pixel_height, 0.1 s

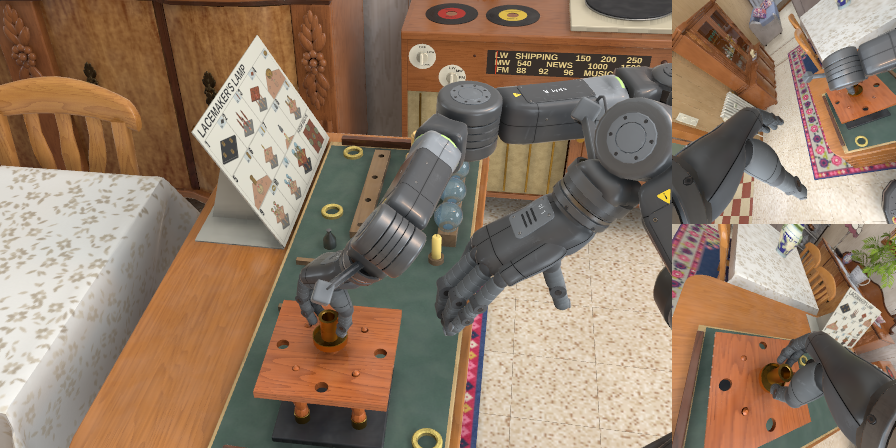R -57 798 801, 0 100 0, -73 0 68, 33, tips 15 23 125, 24 71 125, 6 70 125, -10 40 65, -22 40 58. L 140 562 578, 0 100 0, 100 0 4, 96, tips 15 12 123, 21 -106 124, 4 -106 125, -13 -107 122, -28 -104 102. Base. Camera 994, -4 61 79, 100 6 0

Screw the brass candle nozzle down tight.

R327320196499448499499t500500500i500500500m500500500r500500500l500500500 L503302432500500500500 B500500500
